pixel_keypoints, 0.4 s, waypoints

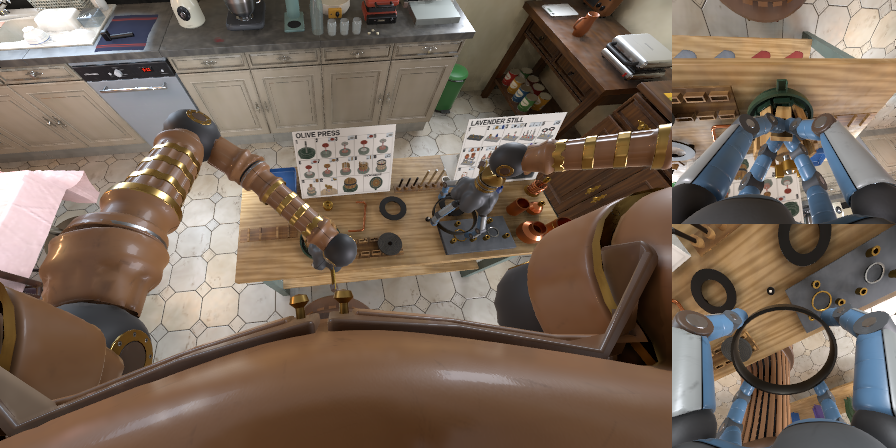R 417 -34 809, 0 42 91, 37 84 -39, 140, tips 0 -79 180, 79 0 179, 0 80 179, -80 0 179. L -43 102 837, -19 13 97, -62 75 -22, 7, tips 0 13 177, 11 3 176, -2 -14 177, -12 -3 178. Base. Camera 1742, 0 -42 -91

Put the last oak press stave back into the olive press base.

R635457499605459496629510503t499518499i466503496m498463495r537503495 L493539513486542513489538510t498474481i469481475m506536472r539520467 B500500500
